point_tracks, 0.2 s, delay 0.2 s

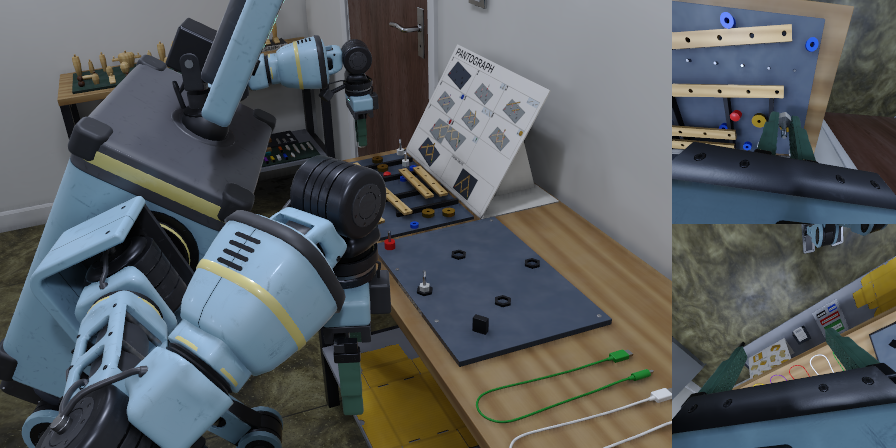R 19 156 783, 8 88 47, 3 -48 88, 110. L 64 -211 1766, 8 87 48, -17 -47 87, 16. Base. Camera 744, -8 -87 -48
0: (344.1, 272.4, 0.727)
1: (351.8, 405.5, 0.726)
2: (352.4, 328.5, 0.841)
10: (357.4, 91.9, 1.708)
11: (359.1, 135.6, 1.782)
12: (362.0, 140.8, 1.751)
base: (0.000, 0.000, 0.000)

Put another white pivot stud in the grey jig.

0: (344.3, 273.0, 0.727)
1: (352.0, 406.1, 0.726)
2: (352.6, 328.9, 0.841)
10: (373.3, 100.4, 1.626)
11: (374.6, 147.3, 1.692)
12: (376.7, 150.4, 1.675)
